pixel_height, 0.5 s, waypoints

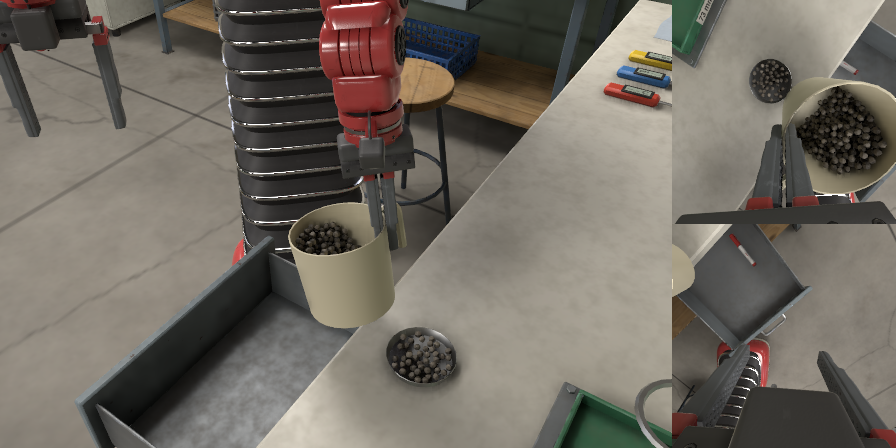R -287 342 586, 0 100 0, -98 0 -18, 80. L 59 491 555, 14 98 -16, -99 13 -6, 3. Camera 840, 0 64 77, 100 0 0

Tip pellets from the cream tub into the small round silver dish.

R074119498500500500500 L377236346503500504497
